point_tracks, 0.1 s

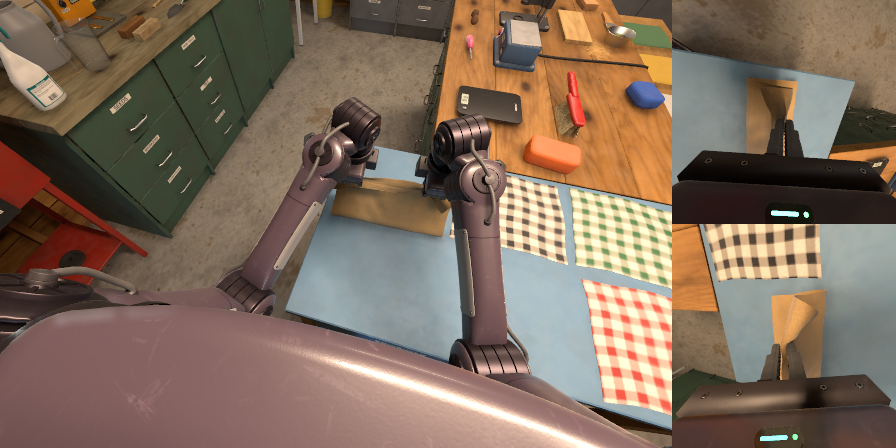R 214 -87 638, 7 23 97, -20 96 -21, 10. L 47 -118 658, 7 23 97, 20 -96 21, 2. Base. Camera 1517, 0 -51 -86
0: (442.7, 162.8, 0.522)
1: (427.4, 179.8, 0.641)
2: (425.8, 191.5, 0.635)
10: (354.9, 149.7, 0.542)
11: (355.5, 169.9, 0.660)
12: (353.7, 178.4, 0.656)
base: (0.000, 0.000, 0.000)

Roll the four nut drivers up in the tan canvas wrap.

0: (443.6, 174.3, 0.501)
1: (428.2, 186.6, 0.621)
2: (426.5, 197.3, 0.617)
10: (351.7, 159.8, 0.521)
11: (353.6, 175.4, 0.641)
12: (352.0, 183.7, 0.638)
